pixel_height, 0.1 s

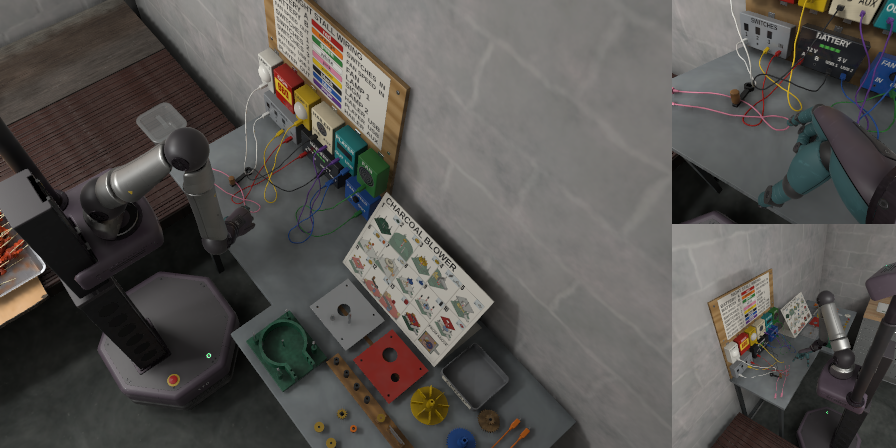R -298 1573 914, -29 89 35, 70 -6 71, 71, tips 15 -12 123, 16 106 124, 6 43 75, -10 40 66, -22 40 59. Base. Camera 1634, 1 87 50, 100 -1 0

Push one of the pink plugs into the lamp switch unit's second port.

R232218061500499500481t500518502i499488502m500500500r500499499l500500500
